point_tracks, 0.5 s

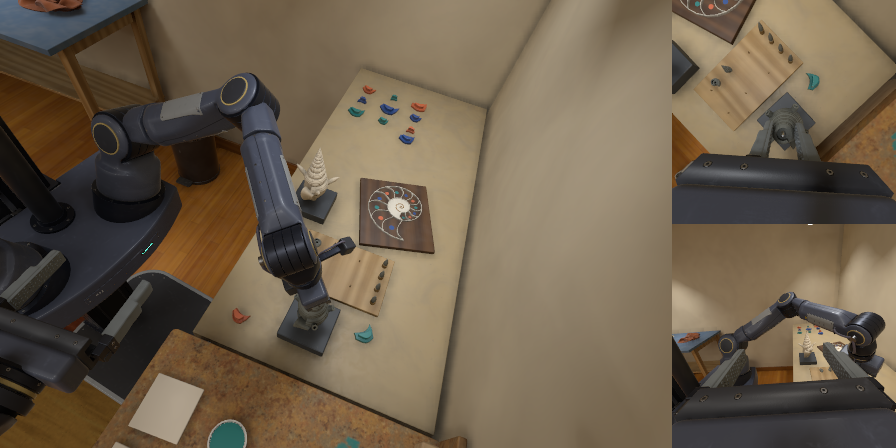R -297 66 446, 26 -71 66, 95 31 -4, 110. L -38 139 747, 15 44 89, 35 82 -46, 30. Base. Camera 875, 14 -59 -79
0: (14.6, 370.2, 0.367)
1: (48.4, 259.6, 0.449)
2: (144.8, 292.4, 0.444)
10: (303.8, 271.6, 0.640)
11: (320.7, 301.1, 0.735)
12: (312.8, 279.2, 0.758)
base: (0.000, 0.000, 0.000)

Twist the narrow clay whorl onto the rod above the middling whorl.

0: (15.0, 370.3, 0.367)
1: (48.8, 259.8, 0.449)
2: (145.1, 292.6, 0.443)
10: (303.1, 271.1, 0.643)
11: (320.6, 305.2, 0.732)
12: (313.1, 276.7, 0.763)
